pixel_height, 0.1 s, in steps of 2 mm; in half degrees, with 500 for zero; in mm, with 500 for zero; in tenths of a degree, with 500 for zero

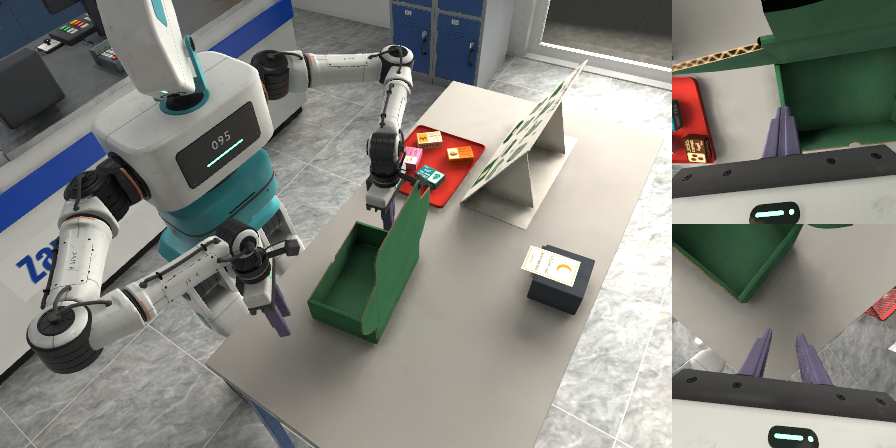R -219 896 509, 14 98 -11, 9 -12 -99, 40. L 25 928 784, 1 100 1, -46 2 -89, 0. Base. Camera 1818, -9 75 65, 99 12 0

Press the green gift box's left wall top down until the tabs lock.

L388224444500500500500
